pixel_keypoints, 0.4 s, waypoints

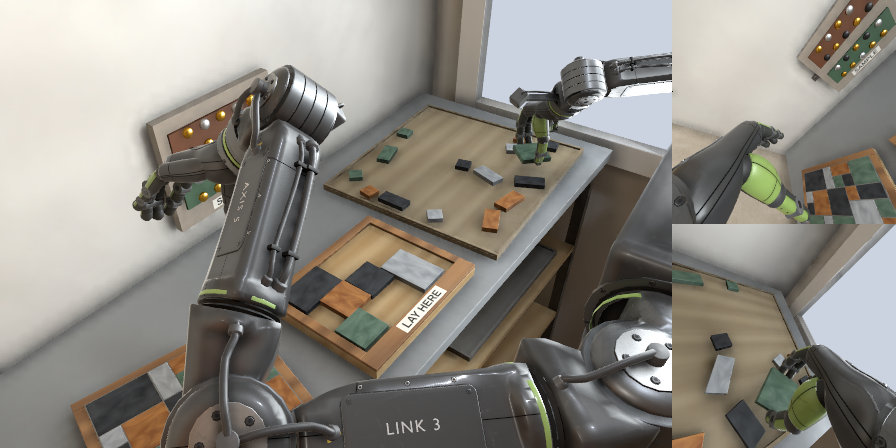R 397 -154 1178, 5 76 64, -12 -64 76, 54, tips 15 11 125, 24 79 125, 6 79 126, -10 40 59, -21 40 54. L -162 7 686, -24 84 48, 80 45 -40, 96, tips 15 12 123, 21 -106 124, 4 -106 125, -13 -107 122, -28 -104 102. Base. Camera 701, -5 -78 -63

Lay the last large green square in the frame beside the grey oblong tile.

R666329458666421467650397457t500514499i500493500m500493499r500501498l500501498 L377369501398542501329475501 B500500500
